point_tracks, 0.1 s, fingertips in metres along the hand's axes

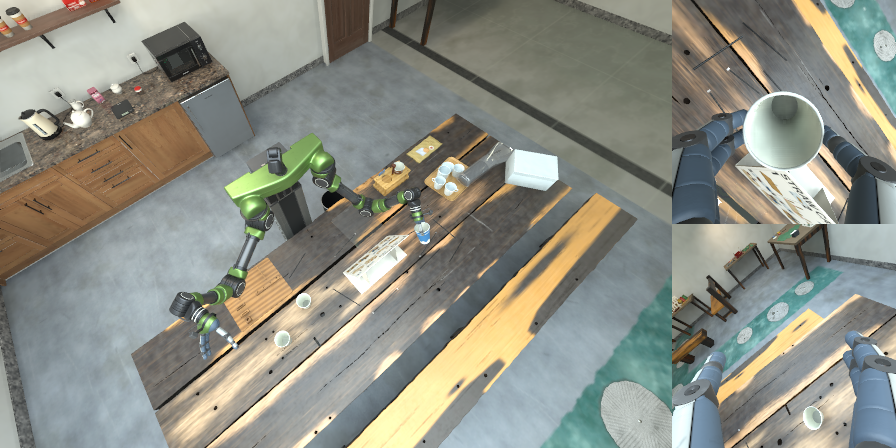R -454 495 1102, 40 91 8, -89 36 29, 126, tips 0 -75 146, 12 74 147, -12 74 147. L 513 24 1667, 43 61 67, -12 77 -63, 73, tips 0 46 146, 12 -45 147, -12 -44 147. Base. Camera 1850, -6 -46 -89
0: (206.3, 321.8, 1.093)
1: (234.0, 344.6, 1.080)
2: (205.6, 353.0, 1.124)
3 thumb: (0.000, -0.075, 0.146)
4 index: (0.012, 0.074, 0.147)
5 middle: (-0.012, 0.074, 0.147)
10: (416.4, 214.3, 1.587)
11: (421.8, 233.2, 1.638)
12: (420.6, 221.0, 1.696)
13 thumb: (0.000, 0.046, 0.146)
14 index: (0.012, -0.045, 0.147)
15 middle: (-0.012, -0.044, 0.147)
base: (0.000, 0.000, 0.000)

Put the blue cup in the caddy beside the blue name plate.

0: (206.4, 321.8, 1.093)
1: (234.0, 344.6, 1.081)
2: (205.6, 353.0, 1.124)
10: (414.7, 200.2, 1.616)
11: (422.1, 218.2, 1.666)
12: (417.4, 207.9, 1.728)
13 thumb: (0.000, 0.044, 0.146)
14 index: (0.012, -0.043, 0.147)
15 middle: (-0.012, -0.042, 0.147)
